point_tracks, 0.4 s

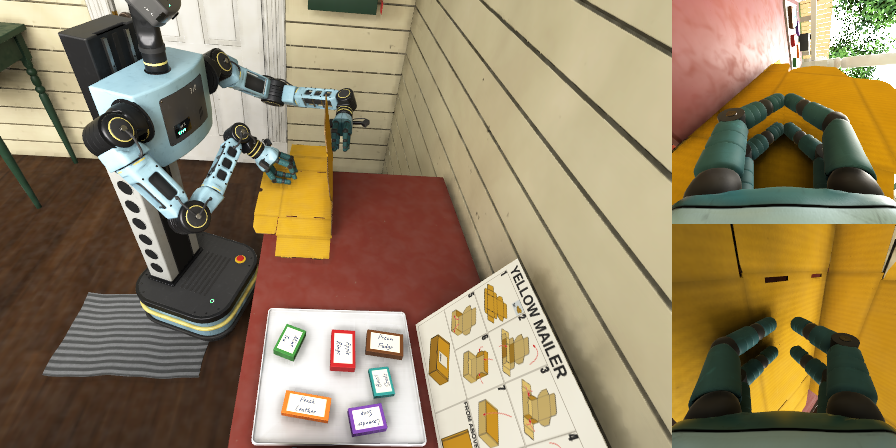R -155 -166 1288, 70 50 50, 71 -50 -49, 14, tips 19 -15 131, 19 15 131, -19 15 131, -19 -15 131. L 12 -257 1252, -12 86 -50, -9 -51 -85, 0, tips 19 7 130, 19 -6 130, -19 -7 130, -19 6 130. Base. Camera 1594, 8 -72 -69
0: (261.8, 153.6, 1.228)
1: (286.7, 177.2, 1.296)
2: (293.1, 171.6, 1.280)
3: (0.019, -0.015, 0.131)
4: (0.019, 0.015, 0.131)
5: (-0.019, 0.015, 0.131)
6: (-0.019, -0.015, 0.131)
10: (342.5, 119.9, 1.313)
11: (338.4, 143.7, 1.244)
12: (338.9, 147.9, 1.261)
13: (0.019, 0.007, 0.130)
14: (0.019, -0.006, 0.130)
15: (-0.019, -0.007, 0.130)
16: (-0.019, 0.006, 0.130)
base: (0.000, 0.000, 0.000)

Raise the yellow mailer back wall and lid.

0: (262.1, 156.5, 1.234)
1: (284.3, 182.1, 1.309)
2: (295.3, 172.7, 1.282)
3: (0.019, -0.039, 0.135)
6: (-0.019, -0.042, 0.135)
10: (329.5, 122.1, 1.300)
11: (323.7, 150.6, 1.251)
12: (326.6, 153.6, 1.267)
13: (0.019, 0.004, 0.130)
14: (0.019, -0.003, 0.129)
15: (-0.019, -0.004, 0.129)
16: (-0.019, 0.003, 0.129)
